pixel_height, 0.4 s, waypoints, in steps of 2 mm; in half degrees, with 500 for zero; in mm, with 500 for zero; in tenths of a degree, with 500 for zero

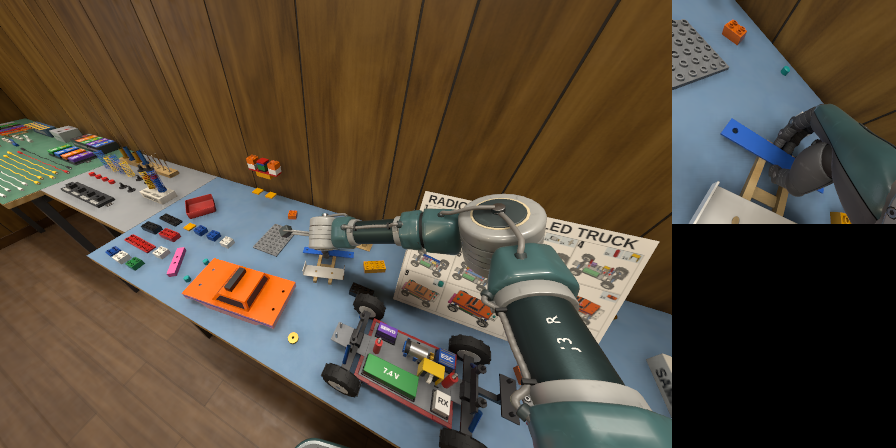R -27 551 473, 0 100 4, 14 -4 99, 20, tips 15 28 124, 24 63 125, 6 64 125, -10 40 64, -21 39 58. Base. Camera 1391, 0 68 74, 100 0 0

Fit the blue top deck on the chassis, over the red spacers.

R327245433500500500485t501510497i499494498m499494498r500500496l501501497 B500500500
